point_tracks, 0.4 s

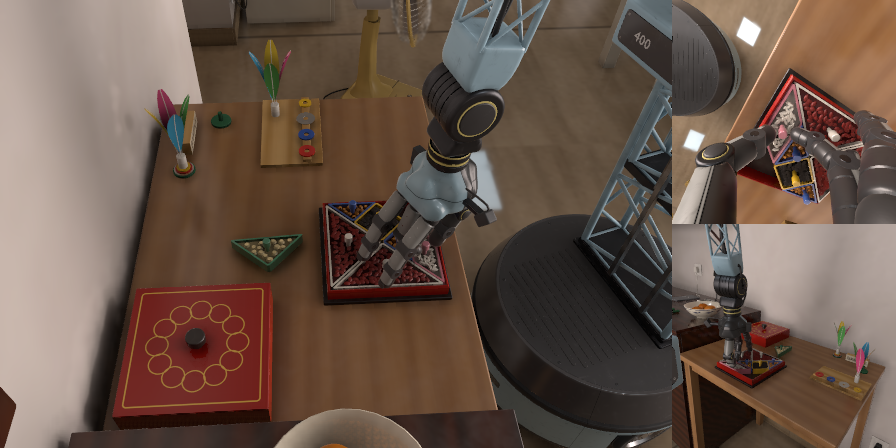R 145 27 984, -6 67 74, -84 36 -39, 19, tips 0 -23 176, 30 99 175, 0 19 178, -30 99 175. Base. Camera 818, 0 -65 -76
0: (438.7, 186.8, 0.895)
1: (434.4, 235.5, 0.991)
2: (415.6, 244.4, 0.976)
3: (0.000, -0.023, 0.176)
4: (0.030, 0.099, 0.175)
5: (0.000, 0.019, 0.178)
6: (-0.030, 0.099, 0.175)
base: (0.000, 0.000, 0.000)

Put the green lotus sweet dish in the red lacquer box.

0: (435.9, 175.1, 0.878)
1: (435.3, 224.2, 0.977)
2: (408.9, 236.3, 0.957)
3: (0.000, -0.029, 0.176)
4: (0.030, 0.119, 0.161)
5: (0.000, 0.028, 0.178)
6: (-0.030, 0.123, 0.158)
